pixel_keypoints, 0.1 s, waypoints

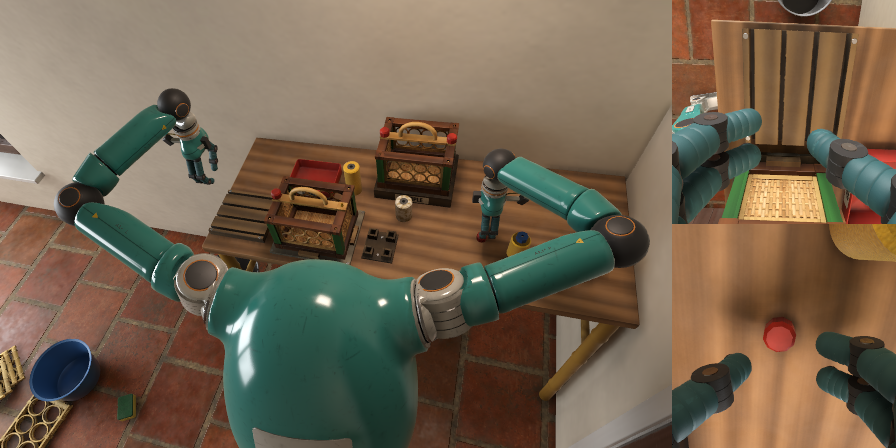R 398 2 1209, 13 57 81, -13 82 -56, 38, tips 0 -28 146, 12 27 147, -12 27 147. L -340 -139 1234, 13 57 81, 27 -81 53, 27, tips 0 23 145, 12 -21 147, -12 -21 146. Base. Camera 1106, -13 -57 -81

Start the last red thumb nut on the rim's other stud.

R653465514647494511647517515t500500500i500499500m500499500 L357374499378414498372430501t500500500i500499500m500500500 B500500500
